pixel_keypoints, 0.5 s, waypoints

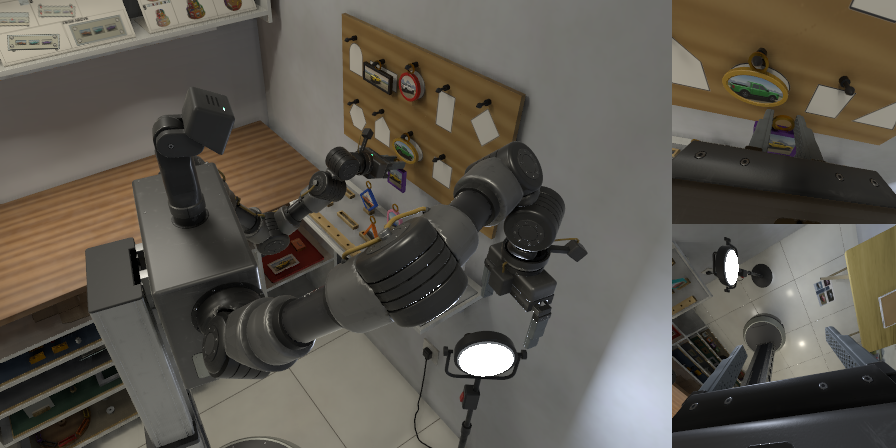R 290 152 891, 3 77 64, 37 58 -72, 110. L 182 -185 1579, 79 -9 61, 56 52 -65, 29. Base. Camera 1209, -3 -77 -63

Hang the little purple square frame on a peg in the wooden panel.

R684556500 L555411453588412461582407449 B500500500
